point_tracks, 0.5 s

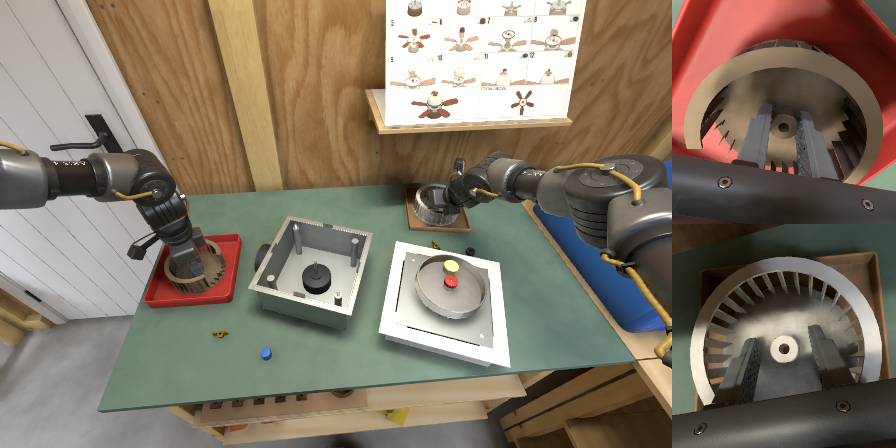R 299 -57 904, -5 12 99, 100 -6 6, 45. L -346 107 755, 0 68 73, -49 -64 59, 23. Base. Head 0 47. Camera 648, 0 -68 -73
0: (453.1, 195.0, 0.785)
1: (424.9, 204.4, 0.902)
2: (446.1, 203.1, 0.906)
10: (177.5, 234.6, 0.667)
11: (193.9, 260.1, 0.768)
12: (197.7, 272.6, 0.742)
base: (0.000, 0.000, 0.000)
head: (0.001, 0.819)

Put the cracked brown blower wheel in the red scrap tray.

0: (453.2, 195.3, 0.785)
1: (431.5, 204.2, 0.903)
2: (439.6, 203.7, 0.905)
10: (177.4, 235.2, 0.667)
11: (192.9, 257.7, 0.774)
12: (198.5, 276.3, 0.736)
